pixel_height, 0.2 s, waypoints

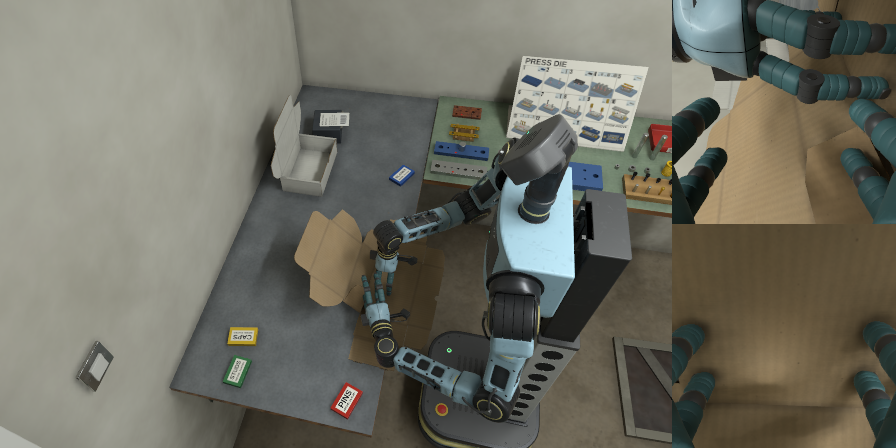R 73 1447 890, -1 100 0, -24 0 -97, 98, tips 18 -57 131, 19 57 131, -19 57 131, -19 -57 131. L 21 1382 810, -16 11 98, 2 99 -10, 80, tips 19 48 131, 19 -48 131, -19 -47 131, -19 48 131. Base. Camera 1462, -5 79 61, 100 6 0

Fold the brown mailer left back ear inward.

R386276006500500500499t501500500i500500500m500500500r500501500 L370286079500501500501t500500500i500500500m500500500r500500500 B500500500
